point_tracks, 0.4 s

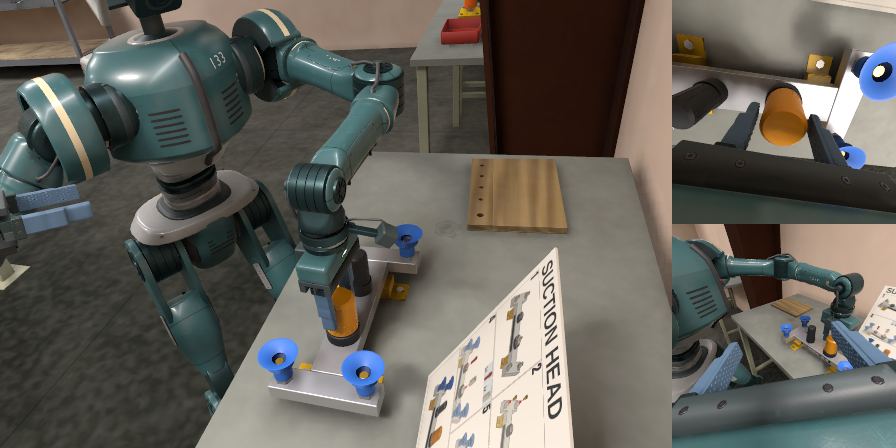R -341 -29 671, 83 -26 49, 55 23 -80, 110. L 4 123 773, 14 81 57, -38 57 -73, 59. Base. Camera 1500, -13 -81 -57
0: (-35.7, 224.7, 0.612)
1: (67.1, 191.7, 0.723)
2: (81.2, 211.5, 0.619)
10: (325.6, 241.8, 0.705)
11: (327.3, 323.7, 0.744)
12: (347.1, 287.6, 0.802)
base: (0.000, 0.000, 0.000)

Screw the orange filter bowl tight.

0: (-35.7, 224.7, 0.612)
1: (67.1, 191.8, 0.723)
2: (81.2, 211.6, 0.619)
10: (326.6, 242.4, 0.705)
11: (343.6, 318.6, 0.750)
12: (333.2, 292.9, 0.797)
